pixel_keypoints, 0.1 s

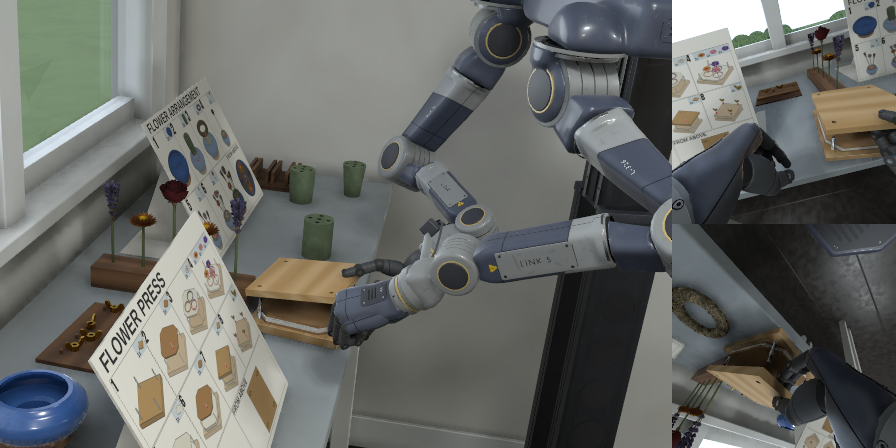R 21 97 1520, -98 -9 -17, -13 96 23, 6, tips 15 34 124, 25 55 125, 8 56 125, -10 43 56, -22 42 51. L 23 171 1361, -15 69 70, 99 14 7, 0, tips 14 -38 125, 16 -55 126, 6 -43 74, -10 -40 66, -22 -39 60. Base. Camera 730, 9 -93 -37

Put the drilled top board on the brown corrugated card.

R580591499513575500511591499t505531486i496486494m497487495r500500500l501499501 L528591500t500500500i499500500m500500500l500500500 B500500500
